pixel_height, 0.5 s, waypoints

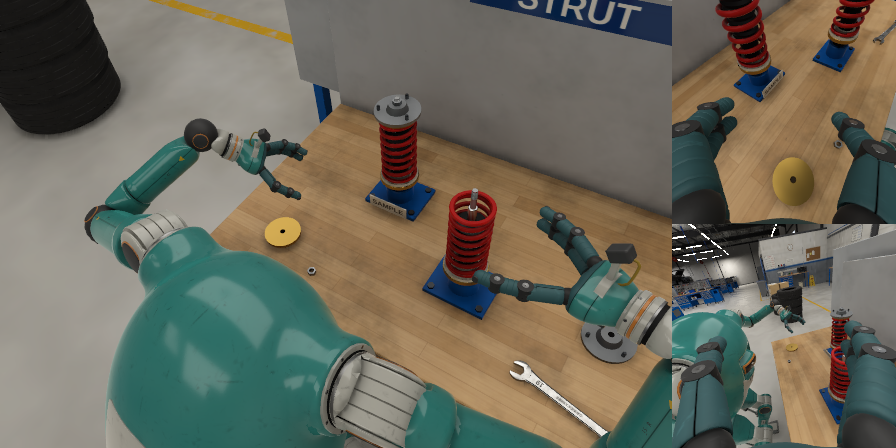R 176 589 421, -69 7 72, 72 12 68, 126, tips 0 -75 146, 12 74 147, -12 74 147. L -193 869 878, 80 60 0, -5 6 -100, 108, tips 0 63 145, 12 -62 146, -12 -62 146. Base. Camera 1076, -9 77 63, 99 12 0

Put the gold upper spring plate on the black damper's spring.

R518247486 L257213097503490502501t500500500i500500500m500500500
